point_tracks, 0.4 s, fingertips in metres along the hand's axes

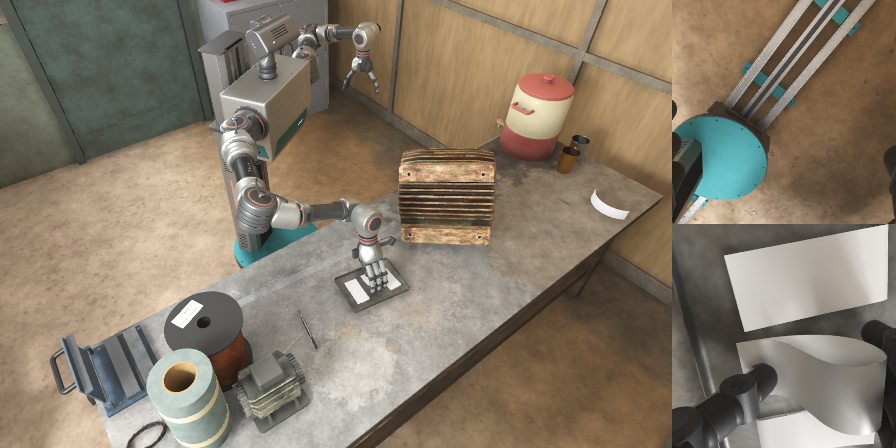R 112 171 1503, 7 80 59, 44 50 -74, 55, tips 0 -13 144, 23 57 150, 0 59 151, -23 58 150. L 116 -624 2058, 0 71 70, 94 23 -24, 126, tips 0 74 145, 23 -73 147, 0 -73 147, -23 -73 147. Base. Camera 1198, 0 -71 -70
0: (367.6, 246.5, 1.432)
1: (363.2, 267.9, 1.530)
2: (374.3, 281.0, 1.475)
3 thumb: (0.000, -0.013, 0.144)
4 index: (0.023, 0.057, 0.150)
5 middle: (0.000, 0.059, 0.151)
6 ring: (-0.023, 0.058, 0.150)
10: (361.5, 61.3, 1.974)
11: (375.7, 89.3, 2.041)
12: (345.2, 84.0, 2.076)
13 thumb: (0.000, 0.074, 0.145)
14 index: (0.023, -0.073, 0.147)
15 middle: (0.000, -0.073, 0.147)
16 ring: (-0.023, -0.073, 0.147)
base: (0.000, 0.000, 0.000)

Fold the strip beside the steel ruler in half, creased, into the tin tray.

0: (366.2, 245.5, 1.439)
1: (361.4, 266.9, 1.541)
2: (375.3, 282.2, 1.468)
3 thumb: (0.000, -0.015, 0.145)
4 index: (0.023, 0.075, 0.146)
5 middle: (0.000, 0.077, 0.145)
6 ring: (-0.023, 0.077, 0.146)
10: (361.5, 61.4, 1.974)
11: (375.8, 89.3, 2.041)
12: (345.2, 84.1, 2.076)
